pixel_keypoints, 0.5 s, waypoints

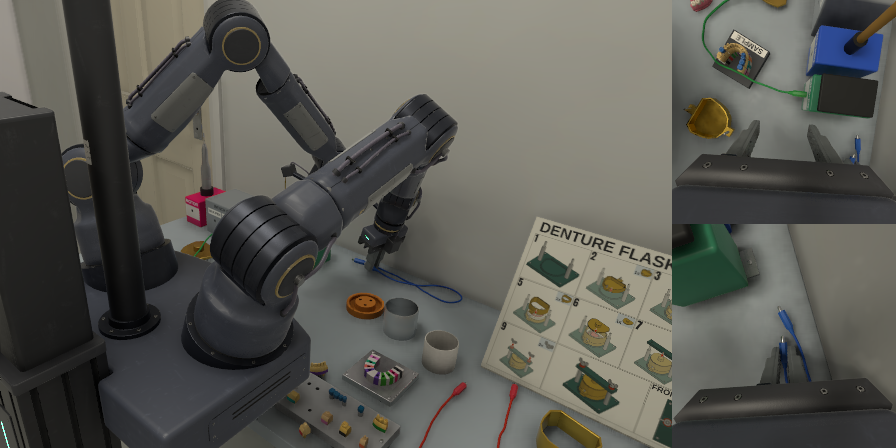R 89 100 1282, -23 77 60, 77 -23 60, 10. L -73 42 1165, -29 78 55, 59 -31 75, 68. Base. Camera 647, 5 -91 -42

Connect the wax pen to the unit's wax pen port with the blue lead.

R571479439552541445557537441 L481462500479517500454537500 B500500500
